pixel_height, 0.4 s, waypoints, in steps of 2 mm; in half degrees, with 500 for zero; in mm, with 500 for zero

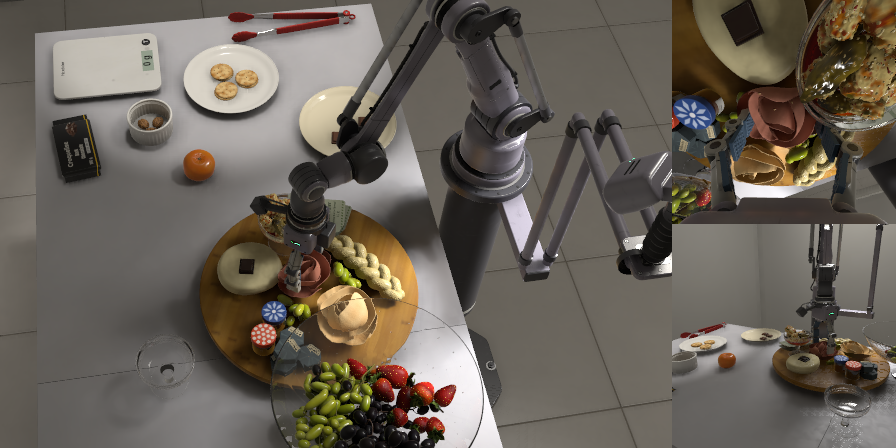R 15 1428 928, 0 100 -1, 43 1 90, 76. Camera 2256, 4 81 58, 100 -5 0

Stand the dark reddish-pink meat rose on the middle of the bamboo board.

R304265413500500500515
